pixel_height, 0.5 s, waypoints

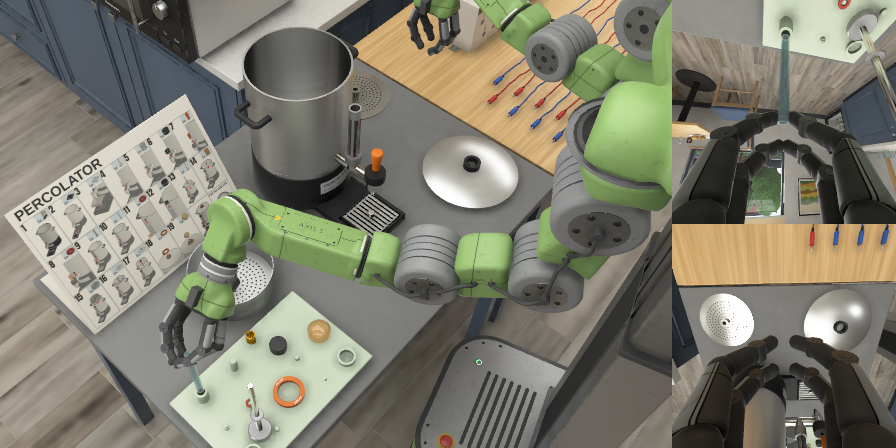R 217 986 1216, 0 100 0, 75 0 -67, 12, tips 19 -14 146, 18 14 147, -18 14 147, -18 -14 146. L -241 1048 497, -38 70 -61, 85 0 -53, 7, tips 19 11 146, 18 -13 146, -18 -6 145, -18 5 145. Base. Camera 1256, 1 81 59, 100 -1 0

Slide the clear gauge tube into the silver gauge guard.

R430041270t500500500i500500500m500500500 L232252312500522501493t500487494i500519491m500517491r500484491 B500500500
